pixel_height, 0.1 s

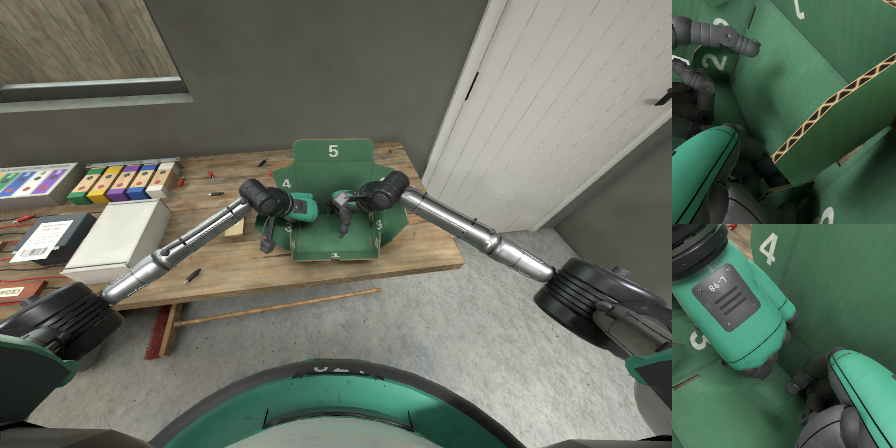R -4 491 382, -26 95 -15, -47 1 88, 43, tips 15 9 125, 13 91 125, 6 44 74, -10 40 66, -21 39 60. L -104 520 424, -24 84 49, -97 -19 -13, 0, tips 18 -35 106, 20 -49 106, 7 -46 63, -10 -44 56, -22 -42 51. Base. Head 1 50. Camera 533, 0 79 61, 100 0 0

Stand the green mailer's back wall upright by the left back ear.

R334223041500500500507t500493499i501500500m500500500r500500500l500500500 L300220004499500500500t502479488i504515489m500501501r500501500l500500500 B500500500 E500500
